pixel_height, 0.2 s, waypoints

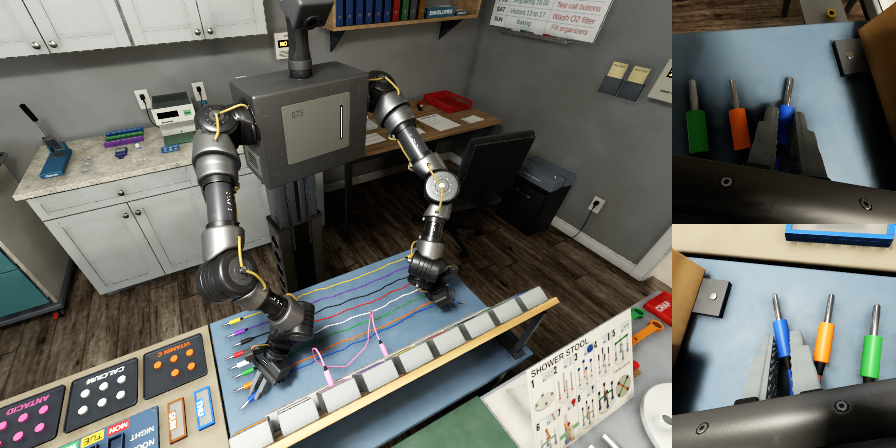R -236 928 378, -44 76 -48, -74 0 68, 13. L 396 928 675, 65 76 4, 6 0 -100, 12. Base. Camera 944, -1 64 77, 100 1 0

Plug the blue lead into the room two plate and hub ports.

R255386032500500500487 L451299025500500501488 B501500500
